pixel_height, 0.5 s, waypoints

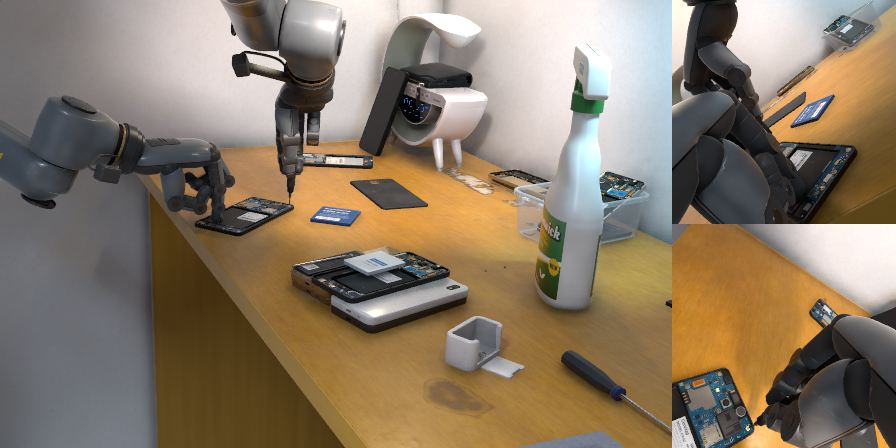R -51 314 1161, 0 100 0, -12 0 99, 0, tips 19 39 122, 24 54 124, 6 55 124, -14 43 56. L -142 361 1089, 43 88 22, -77 48 -41, 0, tips 23 -44 81, 23 -40 120, 6 -44 75, -13 -40 67. Base. Camera 377, 1 32 95, 100 -4 0

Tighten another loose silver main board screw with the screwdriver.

R293168059501604500500t501521491i499490496m500486492r500500500 L217214009500500501500t500500499i500503498m500500501r500500500 B500500500
